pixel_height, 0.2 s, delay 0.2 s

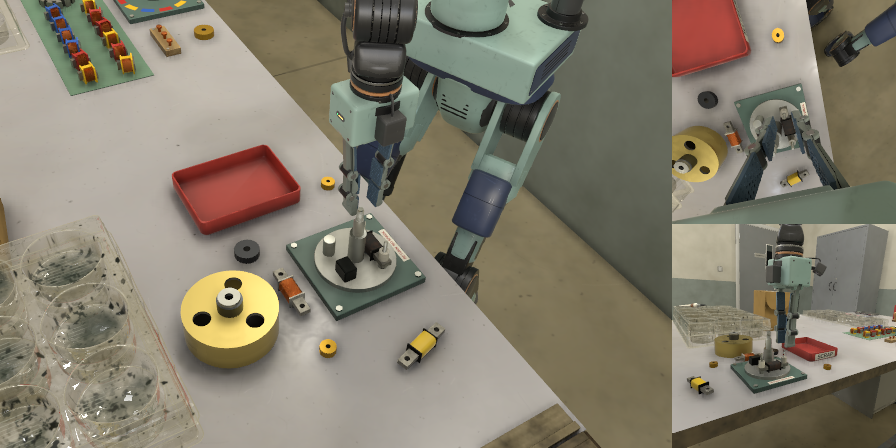R 73 650 706, 0 100 1, 86 -1 50, 28. Base. Camera 755, 4 71 70, 100 -5 0

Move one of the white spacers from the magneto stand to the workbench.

R360214064500500500500 B500500500
